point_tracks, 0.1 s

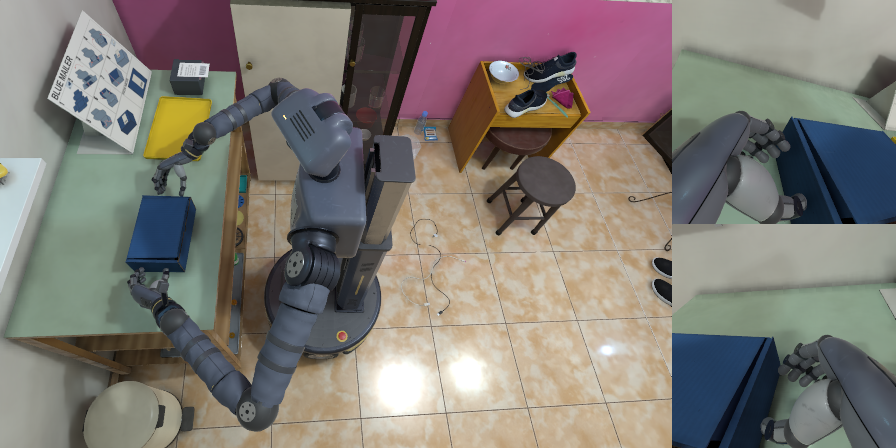R -542 -107 1283, -10 95 29, -99 -9 -5, 52, tips 15 13 125, 21 80 125, 4 81 125, -13 81 122, -28 83 109. L -537 142 1149, -11 -53 84, 99 -3 11, 52, tips 15 -14 124, 21 -80 125, 4 -80 125, -12 -81 121, -27 -82 109. Base. Camera 1184, 8 -47 -88
0: (169.1, 153.6, 1.248)
1: (180.9, 191.4, 1.285)
2: (158.6, 189.2, 1.281)
3: (0.015, 0.013, 0.125)
4: (0.021, 0.080, 0.125)
5: (0.004, 0.081, 0.125)
6: (-0.013, 0.081, 0.122)
7: (-0.028, 0.083, 0.109)
10: (139.5, 299.6, 1.048)
11: (165.0, 270.7, 1.153)
12: (139.5, 271.8, 1.145)
13: (0.015, -0.014, 0.124)
14: (0.021, -0.080, 0.125)
15: (0.004, -0.080, 0.125)
16: (-0.012, -0.081, 0.121)
17: (-0.027, -0.082, 0.109)
base: (0.000, 0.000, 0.000)

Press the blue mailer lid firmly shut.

0: (168.4, 156.2, 1.242)
1: (180.3, 194.1, 1.279)
2: (157.8, 191.9, 1.275)
3: (0.014, 0.014, 0.125)
4: (0.021, 0.081, 0.125)
5: (0.004, 0.080, 0.125)
7: (-0.027, 0.083, 0.109)
10: (139.8, 297.4, 1.052)
11: (165.2, 268.8, 1.157)
12: (139.8, 269.8, 1.149)
17: (-0.028, -0.083, 0.109)
